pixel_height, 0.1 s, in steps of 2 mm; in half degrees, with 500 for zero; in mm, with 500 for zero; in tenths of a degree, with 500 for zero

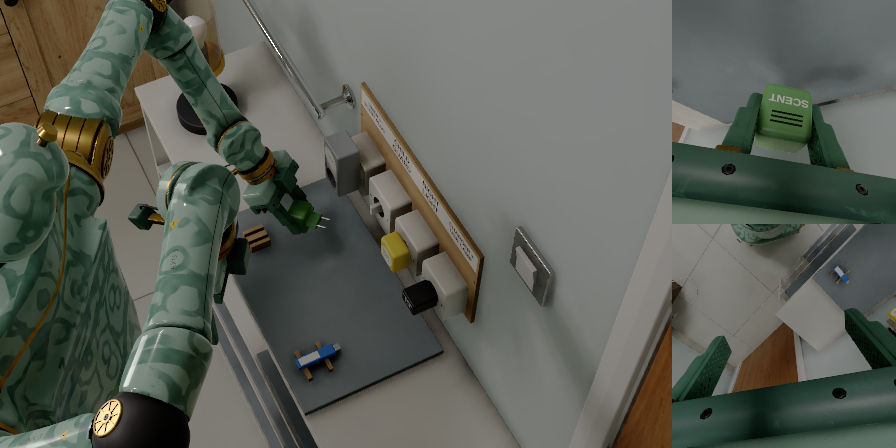R -174 1193 732, 0 100 0, 13 0 99, 110. L -99 1629 1163, 51 83 -22, 38 1 92, 41. Base. Camera 2507, -2 82 58, 100 2 0

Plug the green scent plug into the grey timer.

R217294657500500500500 L296215444501491500490 B500500500
